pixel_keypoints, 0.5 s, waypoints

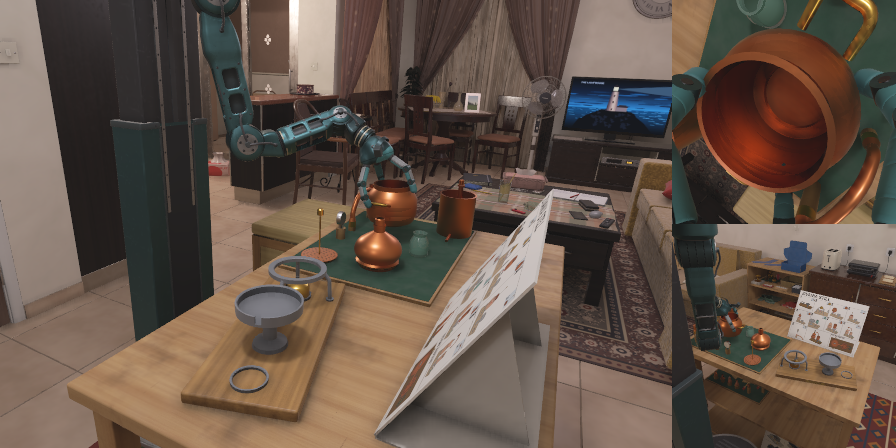R 143 -80 1215, 32 94 12, -82 21 53, 124, tips 0 -72 153, 60 35 153, -61 35 153. Base. Camera 453, 4 -94 -33

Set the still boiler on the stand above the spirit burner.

R528346423558406401522424426t500526501i463481497m537480498 B500500500
